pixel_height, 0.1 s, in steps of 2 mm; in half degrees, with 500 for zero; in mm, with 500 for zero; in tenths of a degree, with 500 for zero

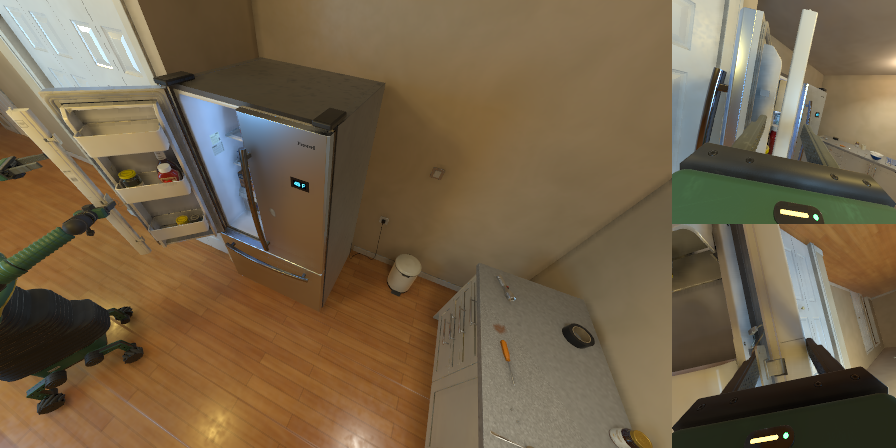R -1181 900 902, -33 32 89, -94 0 -35, 72. L -1265 629 883, 92 -17 36, 37 3 -93, 59. Base. Camera 2131, 6 72 69, 100 -8 0

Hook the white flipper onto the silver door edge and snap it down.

R103204616500499500490 L048157757497500499500 B500500500
